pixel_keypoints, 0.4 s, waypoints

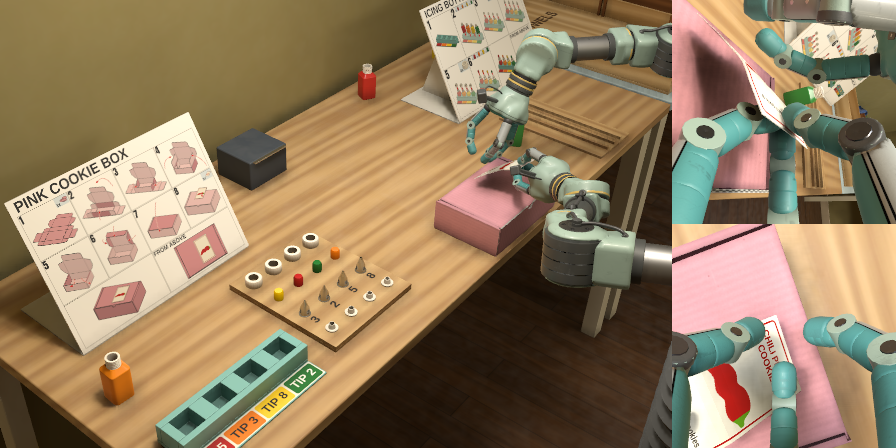R 313 -149 1870, -42 85 33, -6 -38 92, 30, tips 0 -23 147, 20 12 147, -19 11 147. L 390 -121 1832, -30 -33 89, -16 -91 -39, 0, tips 0 7 147, 7 -5 146, -7 -5 147. Base. Camera 1123, 1 -81 -59

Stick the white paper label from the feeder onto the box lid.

R671340510646418511642409508t500500500i500500500m500500500 L715454511685431513687440511t500495497i497504498m504503498 B500500500
